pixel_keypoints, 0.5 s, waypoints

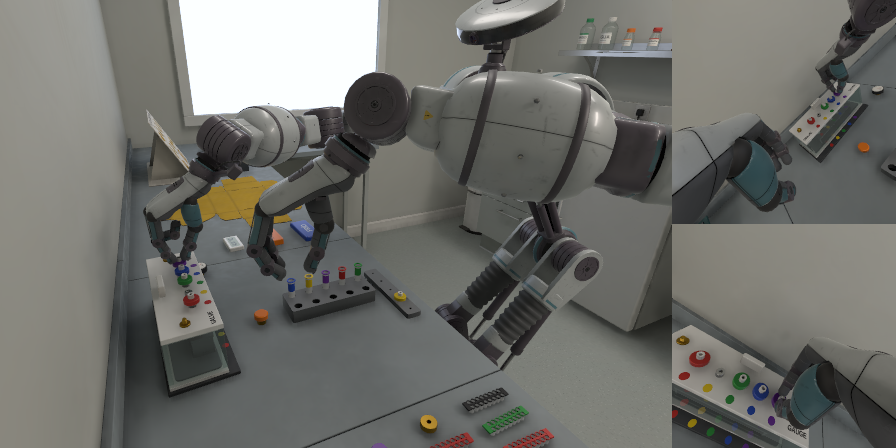R -329 62 835, -3 93 38, -91 13 -40, 0, tips 21 45 152, 24 71 154, 9 55 85. L -62 58 604, -1 92 40, 99 -6 15, 26, tips 22 -35 153, 34 -81 155, 9 -81 155. Base. Camera 544, 1 -92 -40

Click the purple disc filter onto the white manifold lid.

R333458496347539498337541498t502511496i502487496m500500499 L452445498472557499438560498t500500500m500500500 B500500500
